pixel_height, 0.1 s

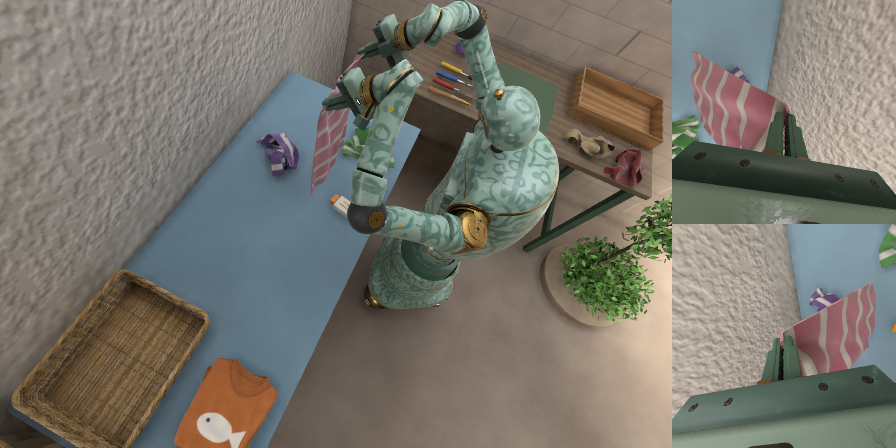R 153 619 839, -66 67 32, 61 74 -29, 3. L 56 617 629, -67 67 32, -61 -74 29, 4. Base. Camera 1148, 11 90 43, 99 -12 0

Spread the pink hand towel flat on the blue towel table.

R362052530500500500497 L328104531500500500496 B505544499
